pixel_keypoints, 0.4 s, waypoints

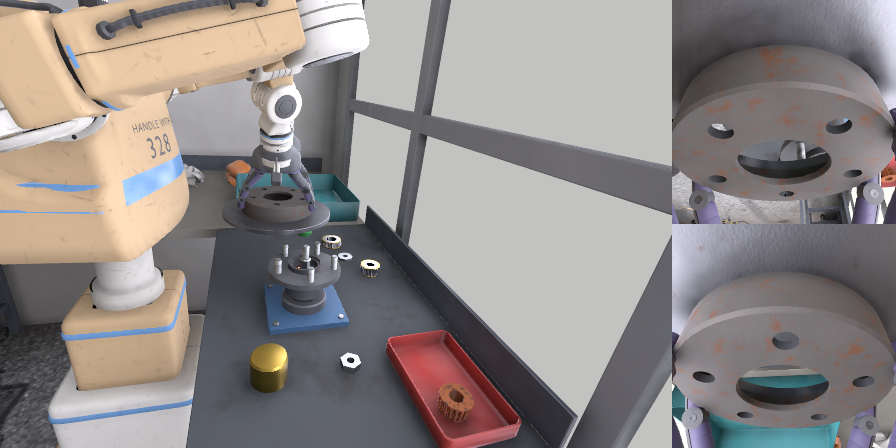R -126 -42 734, -11 71 69, -99 -3 -13, 126, tips 0 -74 146, 0 75 146. L -133 -69 798, -3 100 0, 99 3 13, 126, tips 0 74 146, 0 -77 145. Base. Camera 427, 8 -92 -38

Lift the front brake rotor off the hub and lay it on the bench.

R429447623461506606403502618t500547505i500430500 L437422590463495583408490594t500453505i500572501 B500500500
